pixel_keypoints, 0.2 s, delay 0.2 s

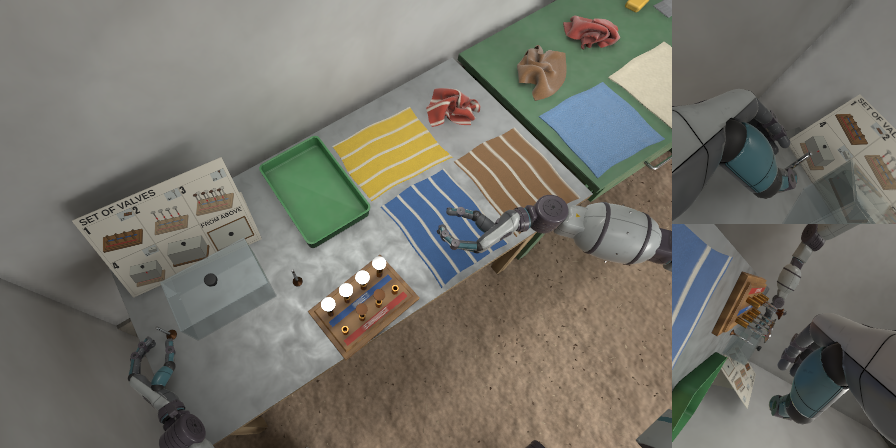R 303 -4 1188, -89 -38 24, -44 82 -35, 41, tips 21 27 153, 30 88 155, 6 89 154. L -481 328 1197, 4 -80 60, 100 0 -7, 34, tips 21 -31 153, 29 -85 155, 5 -85 154. Base. Camera 1268, -6 -42 -91

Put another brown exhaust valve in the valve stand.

R654522500616480501607512499t500500500 L314736517333670517317670516t500500500i500501500m500500500 B500500500
